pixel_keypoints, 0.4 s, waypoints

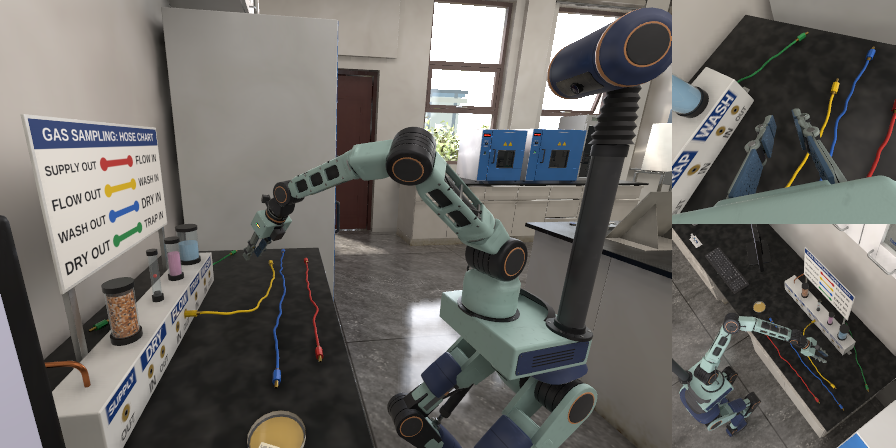R -266 91 1018, -50 63 59, 65 -18 74, 32. Base. Camera 456, 2 -97 -25

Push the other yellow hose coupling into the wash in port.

R437503596425533614438531597
